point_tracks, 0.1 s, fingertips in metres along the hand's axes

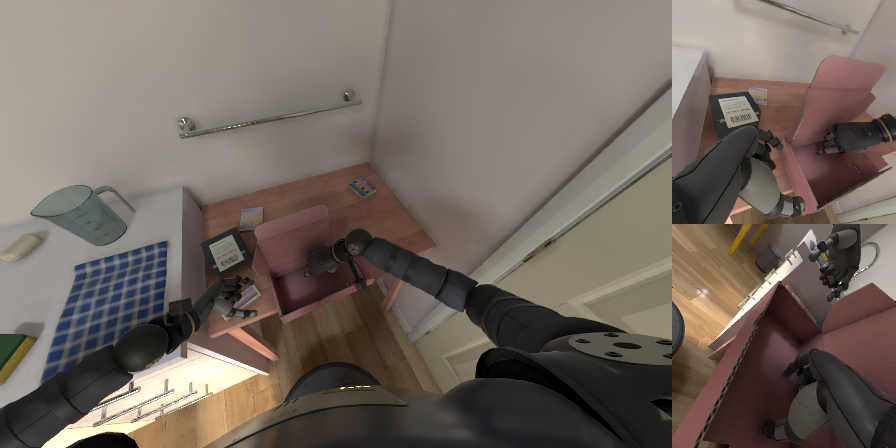R -51 158 734, -6 40 91, -97 17 -14, 46, tips 16 5 124, 15 88 126, 6 44 75, -10 40 66, -21 39 60. L -219 188 575, 73 28 63, 32 67 -67, 49, tips 15 -4 124, 15 -92 125, 6 -44 75, -10 -41 66, -21 -39 59. Base. Head -10 52. Camera 692, 0 -62 -79
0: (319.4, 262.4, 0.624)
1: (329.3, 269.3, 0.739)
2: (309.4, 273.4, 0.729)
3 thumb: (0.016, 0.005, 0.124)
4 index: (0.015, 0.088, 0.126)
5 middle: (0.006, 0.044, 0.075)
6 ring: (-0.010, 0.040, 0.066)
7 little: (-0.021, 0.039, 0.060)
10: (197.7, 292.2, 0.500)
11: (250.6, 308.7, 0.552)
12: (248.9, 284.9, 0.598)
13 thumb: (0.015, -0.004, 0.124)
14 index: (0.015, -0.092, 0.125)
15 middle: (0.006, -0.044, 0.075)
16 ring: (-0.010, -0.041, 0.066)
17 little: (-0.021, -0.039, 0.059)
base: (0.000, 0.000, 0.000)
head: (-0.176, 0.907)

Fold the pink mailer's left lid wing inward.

0: (320.5, 261.8, 0.629)
1: (328.7, 269.6, 0.741)
2: (312.7, 272.9, 0.734)
3 thumb: (0.019, 0.014, 0.124)
4 index: (0.016, 0.080, 0.126)
7 little: (-0.021, 0.039, 0.059)
10: (199.6, 292.0, 0.494)
11: (249.5, 313.2, 0.547)
12: (249.9, 288.5, 0.592)
13 thumb: (0.015, -0.005, 0.124)
14 index: (0.015, -0.090, 0.126)
